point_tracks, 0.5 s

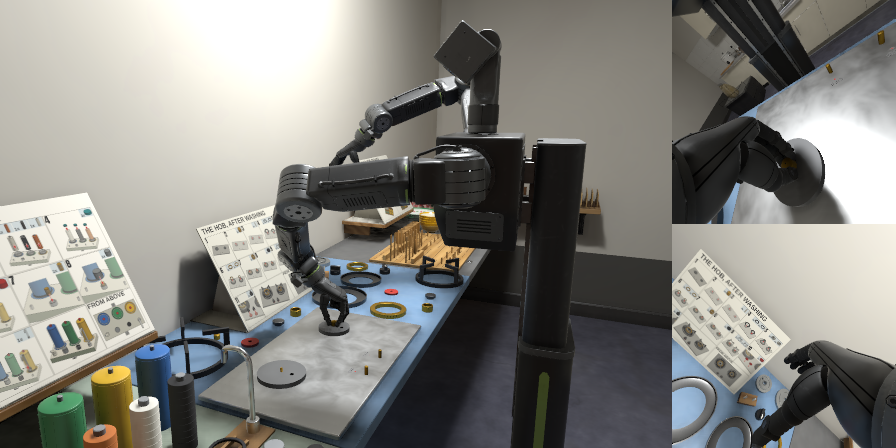R 33 -148 1562, 0 98 21, -93 -7 35, 81, tips 13 -10 103, 18 89 104, 3 89 105, -11 90 102, -24 88 86. L -5 251 1296, 0 98 21, -100 0 1, 7, tips 13 -29 104, 21 -47 105, 4 -48 105, -9 -36 47, -18 -35 42. Base. Camera 555, 0 -98 -21
0: (345.6, 136.0, 1.537)
1: (361.0, 176.0, 1.544)
2: (330.4, 174.7, 1.580)
3: (0.013, -0.010, 0.103)
4: (0.018, 0.089, 0.104)
5: (0.003, 0.089, 0.105)
6: (-0.011, 0.090, 0.102)
7: (-0.024, 0.088, 0.086)
10: (333.0, 276.1, 1.270)
11: (327.8, 320.6, 1.296)
12: (338.2, 320.7, 1.296)
13: (0.013, -0.029, 0.104)
14: (0.021, -0.047, 0.105)
15: (0.004, -0.048, 0.105)
16: (-0.009, -0.036, 0.047)
17: (-0.018, -0.035, 0.042)
base: (0.000, 0.000, 0.000)

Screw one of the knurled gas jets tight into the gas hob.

0: (345.7, 136.1, 1.537)
1: (361.1, 176.0, 1.544)
2: (330.6, 174.7, 1.580)
10: (333.8, 276.0, 1.271)
11: (327.0, 321.4, 1.291)
12: (340.2, 319.5, 1.303)
13: (0.013, -0.023, 0.105)
14: (0.020, -0.054, 0.105)
15: (0.004, -0.054, 0.105)
16: (-0.008, -0.035, 0.048)
17: (-0.018, -0.036, 0.042)
